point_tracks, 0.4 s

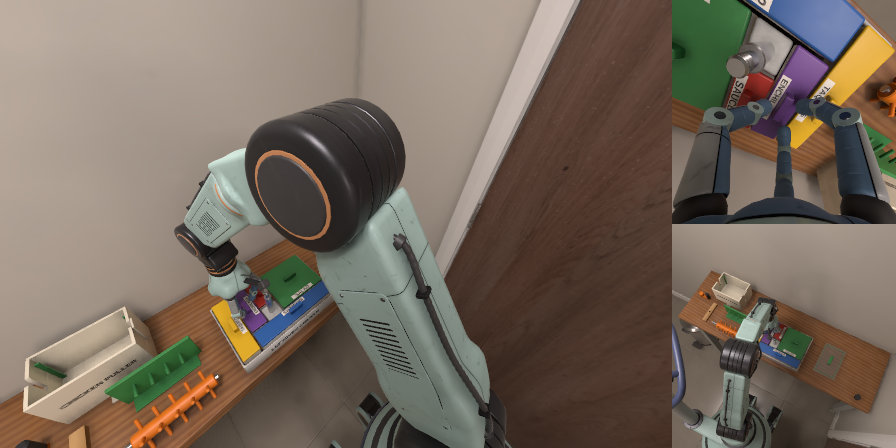R -243 204 605, 1 75 66, -71 47 -52, 33, tips 0 -24 146, 21 12 146, -21 13 146. Base. Head -45 40. Camera 635, 0 -76 -65
0: (226.8, 273.7, 0.525)
1: (250.7, 295.3, 0.618)
2: (232.1, 308.4, 0.591)
3: (0.000, -0.024, 0.146)
4: (0.021, 0.012, 0.146)
5: (-0.021, 0.013, 0.146)
base: (0.000, 0.000, 0.000)
head: (-0.793, 0.704)

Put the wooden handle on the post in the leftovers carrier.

0: (200.3, 266.2, 0.447)
1: (229.4, 289.1, 0.548)
2: (198.6, 307.8, 0.508)
3: (0.000, -0.033, 0.146)
4: (0.029, 0.016, 0.146)
5: (-0.028, 0.017, 0.146)
